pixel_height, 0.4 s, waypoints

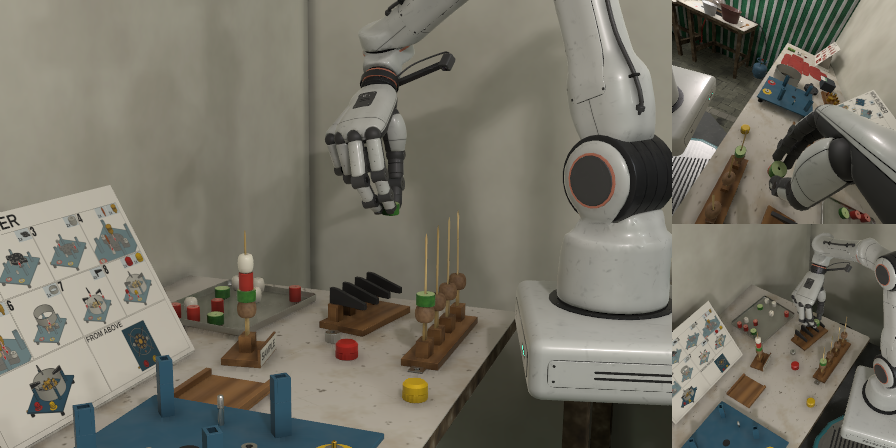R 83 281 1484, 18 98 -11, -50 -1 -87, 21, tips 21 43 176, 34 86 178, 9 85 177, -14 58 87, -31 57 78. Base. Camera 522, 0 21 98, 100 0 0

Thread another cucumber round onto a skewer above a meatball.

R431203241498479499486t501504499i500498499m500499500r500500500l501500501 B500500500
